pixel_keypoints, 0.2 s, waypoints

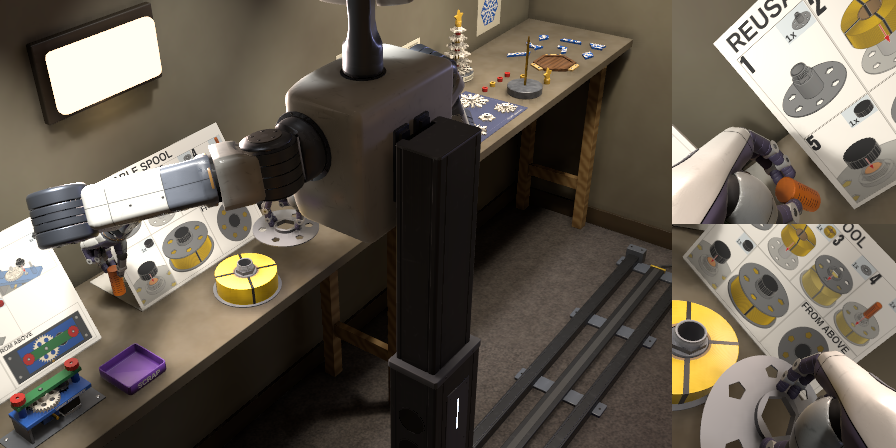R -121 -3 2059, 3 84 54, -93 -18 33, 50, tips 15 14 124, 23 79 125, 6 80 125, -10 41 57, -22 41 51. L -479 96 1868, 4 84 54, 77 32 -55, 21, tips 15 -29 124, 23 -64 125, 6 -66 125, -10 -41 57, -21 -40 52. Base. Camera 1199, -4 -84 -54

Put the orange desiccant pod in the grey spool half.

R415457466428529465410518468t501511499i500496499m500494499r499501499l500500500 L297481500308555500303548498t501491498i499504499m500506498r500500499l500500500 B500500500
